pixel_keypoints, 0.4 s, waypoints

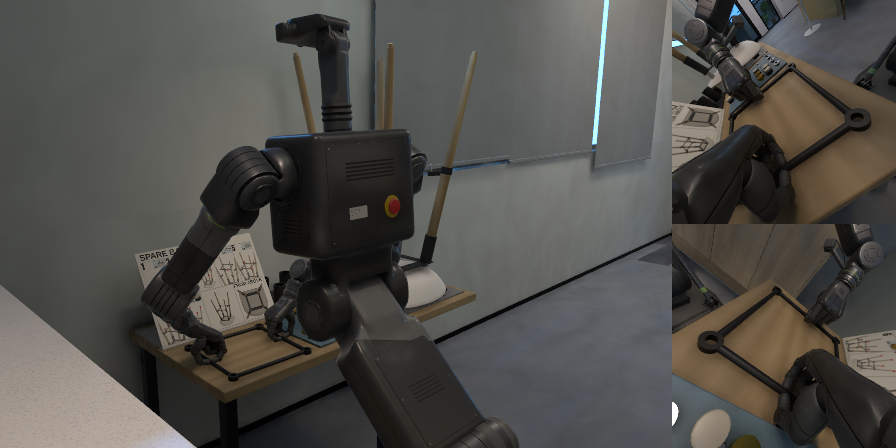R -168 360 1773, 1 98 20, -75 14 -65, 0, tips 17 36 105, 19 56 108, 6 44 67, -10 40 60, -21 39 54. L -350 394 1616, 1 98 21, -75 14 -64, 0, tips 18 -35 106, 19 -54 108, 6 -43 67, -10 -40 59, -21 -40 54. Base. Camera 1266, 0 -98 -21

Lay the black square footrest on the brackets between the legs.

R444606497447661498442663498t503520487i504479484m500500497r500501497l500501498 L373636497371697497377694497t502481488i504522483m500500497r500499497l500499498 B500500500
